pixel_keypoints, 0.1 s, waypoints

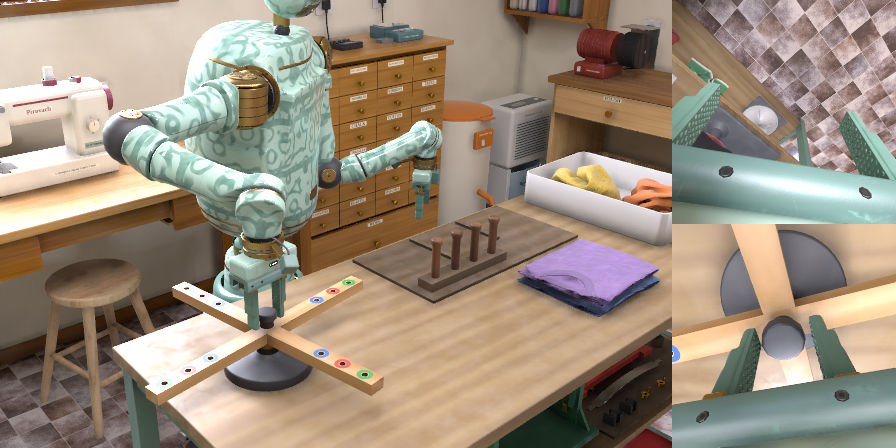R -118 155 1285, 0 92 40, -68 30 -67, 46. L 248 -49 2177, 0 92 40, 26 -38 89, 110. Base. Camera 1552, 0 -92 -40

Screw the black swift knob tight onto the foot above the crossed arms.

R427539501441622503418647497 L586414500 B500500500
